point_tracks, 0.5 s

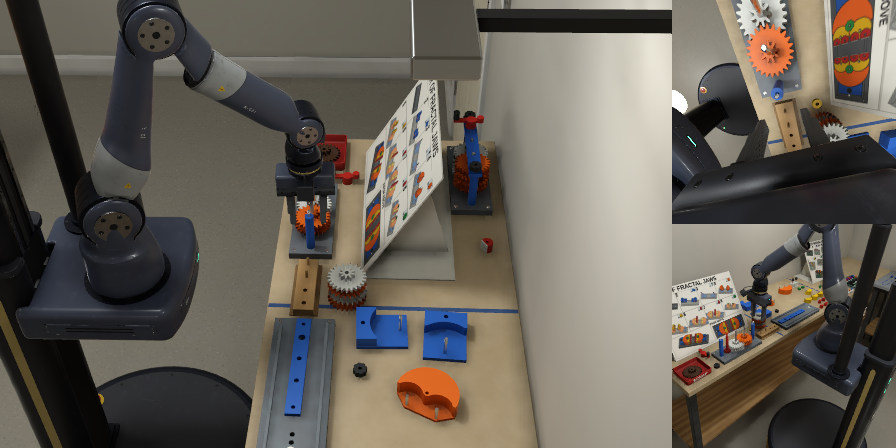R -55 -15 1659, 3 74 67, 100 -3 -1, 48. Base. Camera 2022, -2 -75 -67
0: (304.0, 168.2, 1.578)
1: (289.9, 216.0, 1.659)
2: (324.3, 215.0, 1.659)
base: (0.000, 0.000, 0.000)

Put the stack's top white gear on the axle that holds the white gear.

0: (335.9, 198.5, 1.517)
1: (319.6, 247.0, 1.598)
2: (355.3, 245.9, 1.597)
